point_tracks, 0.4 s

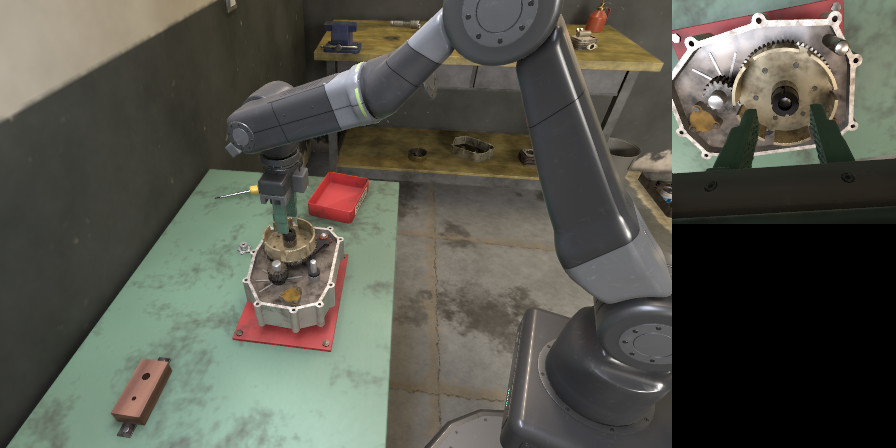R -95 -10 789, 2 77 63, 23 -62 75, 44. Camera 676, -1 -77 -64
0: (280.0, 164.8, 0.713)
1: (281.0, 228.1, 0.765)
2: (291.4, 208.2, 0.813)

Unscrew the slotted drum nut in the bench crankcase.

0: (280.8, 175.6, 0.728)
1: (281.8, 237.0, 0.780)
2: (291.9, 216.9, 0.828)
